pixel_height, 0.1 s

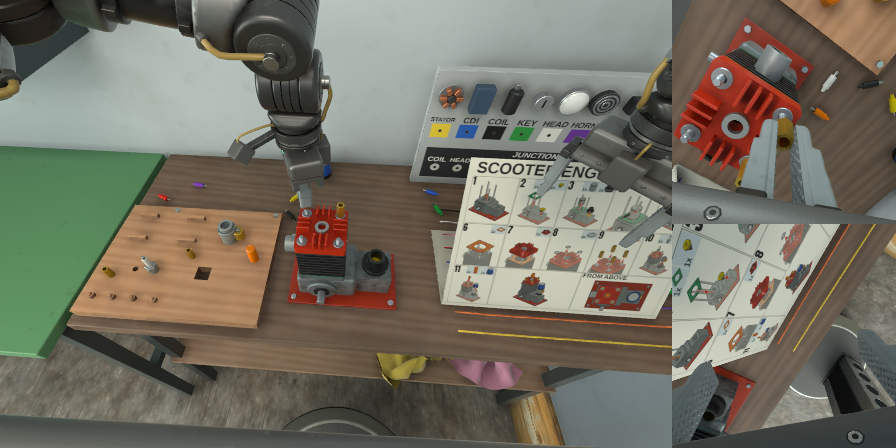R 358 341 287, 0 100 0, 62 0 -79, 110. L -56 401 370, -1 100 0, -29 0 96, 12. Base. Camera 607, 0 79 61, 100 0 0

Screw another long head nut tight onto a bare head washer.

R585210266500500500500 L304199197500500500488
